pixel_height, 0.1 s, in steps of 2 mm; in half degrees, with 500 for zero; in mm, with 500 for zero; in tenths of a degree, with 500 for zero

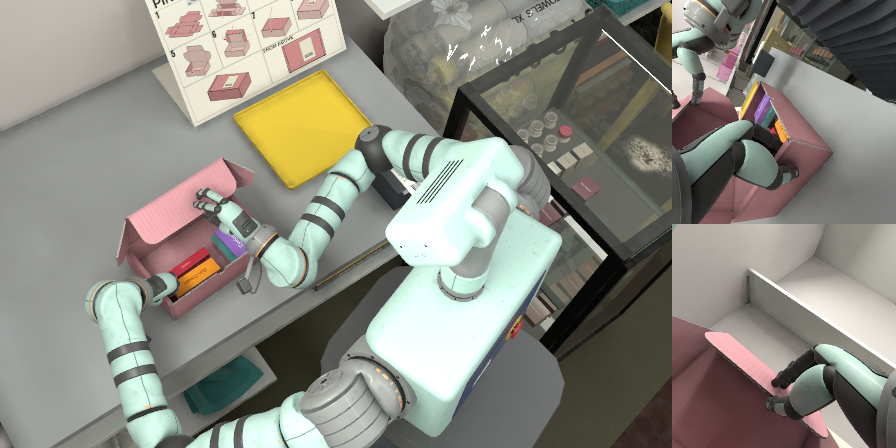R -155 1292 742, -73 44 52, -32 -89 31, 17, tips 12 22 105, 18 47 107, 4 56 108. L -234 1438 626, -16 97 18, -71 2 -70, 4, tips 13 -32 104, 18 -47 105, 4 -49 105. Base. Camera 2340, 6 87 48, 100 -7 0

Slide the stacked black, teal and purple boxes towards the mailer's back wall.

R200208517493500493504t502498499i500516497m499499496 L161295451500500500496t505469481i498523488m500512494 B500500500
